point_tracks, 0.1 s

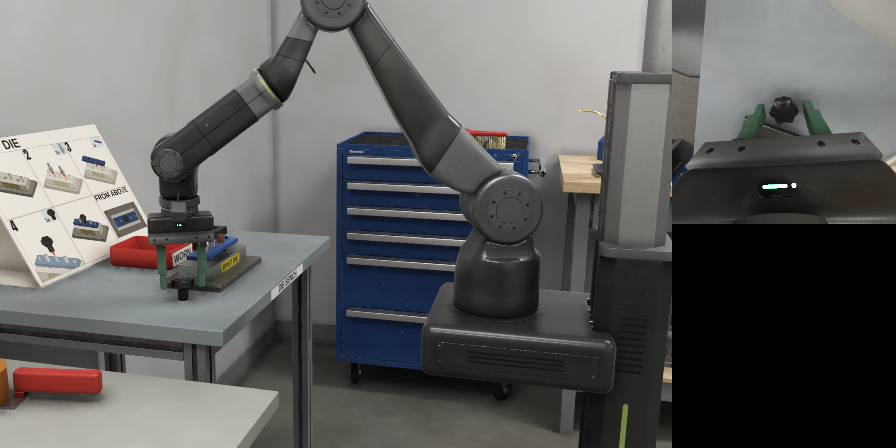R -273 101 1336, -1 97 22, -96 5 -26, 54. Base. Camera 428, 0 -98 -22
0: (178.7, 213.8, 1.309)
1: (202.5, 278.4, 1.346)
2: (159.8, 281.4, 1.326)
base: (0.000, 0.000, 0.000)

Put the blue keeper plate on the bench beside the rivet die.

0: (178.7, 211.5, 1.308)
1: (202.5, 276.2, 1.345)
2: (159.8, 279.2, 1.326)
